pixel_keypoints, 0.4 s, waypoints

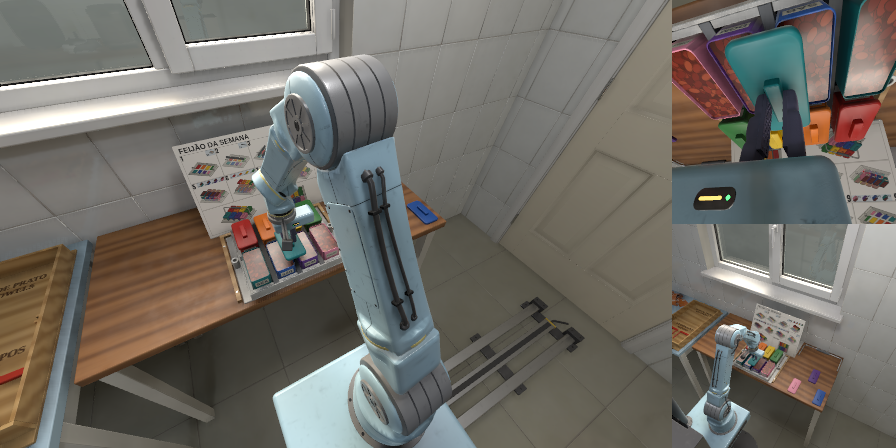R -134 43 711, 0 69 72, -89 33 -32, 13. Base. Camera 660, 0 -69 -72

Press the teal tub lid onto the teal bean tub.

R409494462423540464416544469 B500500500
